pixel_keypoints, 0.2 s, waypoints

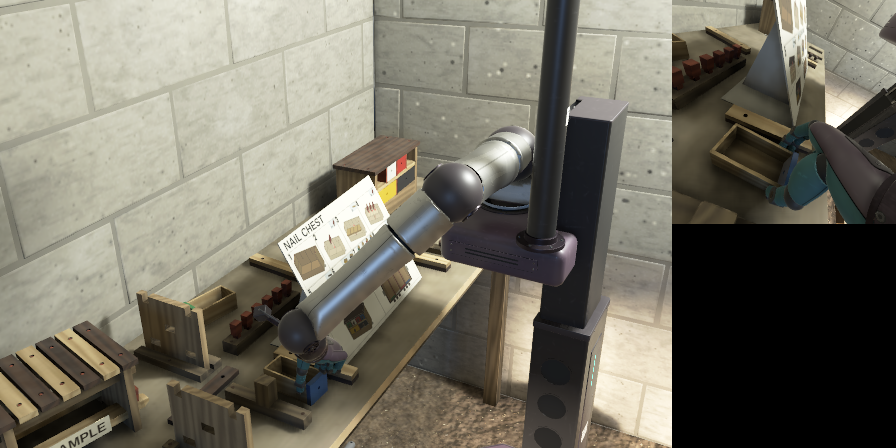R -49 307 1432, -18 82 54, 55 -37 75, 54, tips 15 9 124, 23 78 126, 7 78 125, -10 41 58, -21 41 52. Base. Camera 930, -3 -90 -43

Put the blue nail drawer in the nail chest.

R484640491465719495482696487t501512499i499494499m500494499r499501499l500500500 B500500500
